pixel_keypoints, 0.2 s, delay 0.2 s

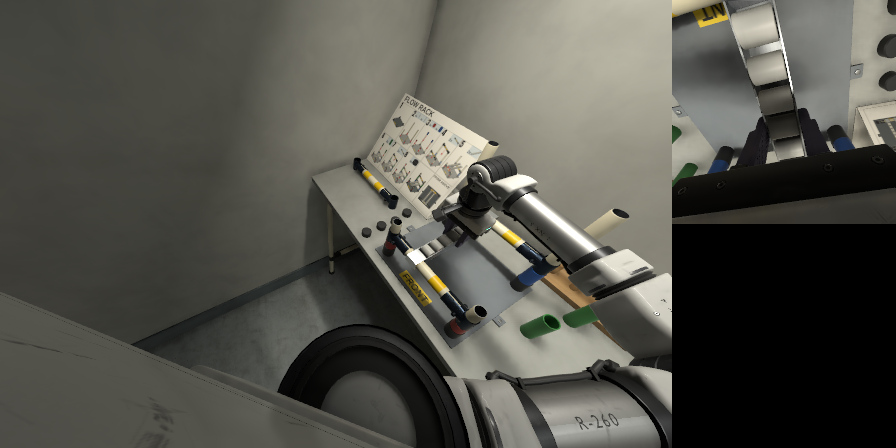R 327 36 624, 9 60 80, -47 -68 56, 35. Base. Camera 620, 0 -64 -77

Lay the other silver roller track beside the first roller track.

R632476502626534491605503511 B500500500
